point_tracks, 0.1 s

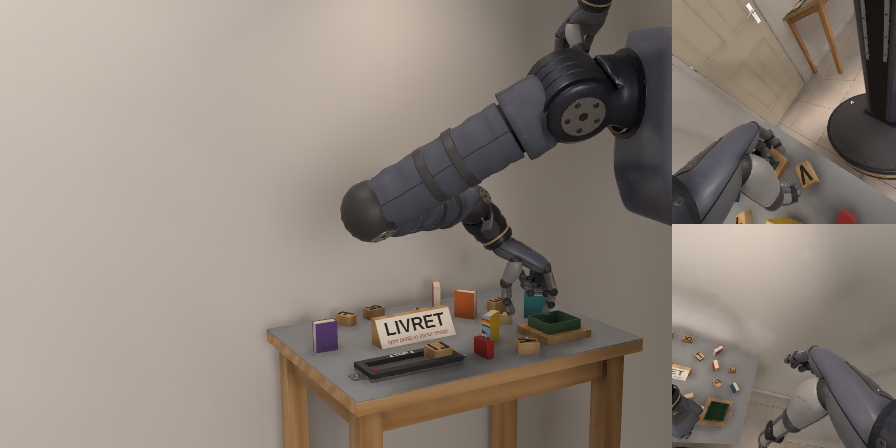R 436 -275 1503, 3 98 20, -15 -19 97, 96, tips 15 -12 123, 21 106 124, 4 106 125, -13 107 122, -28 104 102. L 356 155 1492, 3 98 20, -100 2 4, 32, tips 15 -14 124, 15 -79 125, 6 -44 74, -10 -40 66, -22 -39 60. Camera 1340, -3 -98 -20
0: (571.2, 8.4, 1.480)
1: (583.2, 75.4, 1.447)
2: (556.4, 74.6, 1.560)
3: (0.015, -0.012, 0.123)
4: (0.021, 0.106, 0.124)
5: (0.004, 0.106, 0.125)
6: (-0.013, 0.107, 0.122)
7: (-0.028, 0.104, 0.102)
10: (529.1, 243.8, 1.468)
11: (513.8, 307.5, 1.493)
12: (542.0, 307.0, 1.491)
13: (0.015, -0.014, 0.124)
14: (0.015, -0.079, 0.125)
15: (0.006, -0.044, 0.074)
16: (-0.010, -0.040, 0.066)
17: (-0.022, -0.039, 0.060)

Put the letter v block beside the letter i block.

0: (571.3, 8.4, 1.480)
1: (583.3, 75.4, 1.447)
2: (556.5, 74.6, 1.560)
10: (528.9, 247.6, 1.470)
11: (513.7, 311.2, 1.494)
12: (541.8, 310.6, 1.492)
16: (-0.010, -0.040, 0.065)
17: (-0.022, -0.039, 0.059)
